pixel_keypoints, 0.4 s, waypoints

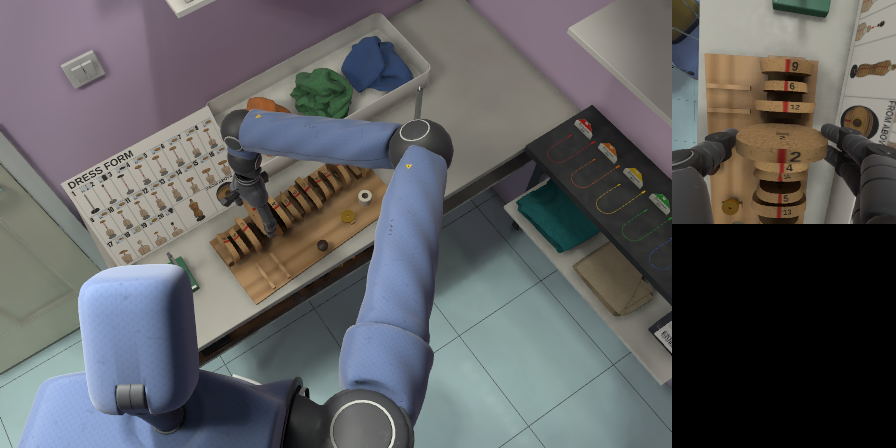R -212 -30 1761, -1 47 88, -60 -71 37, 106, tips 0 -69 176, 15 58 178, -15 61 178. Base. Camera 1668, -5 -45 -89

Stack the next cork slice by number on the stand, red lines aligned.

R435411451437472459420417450t500508501i500495500m500493500 B500500500
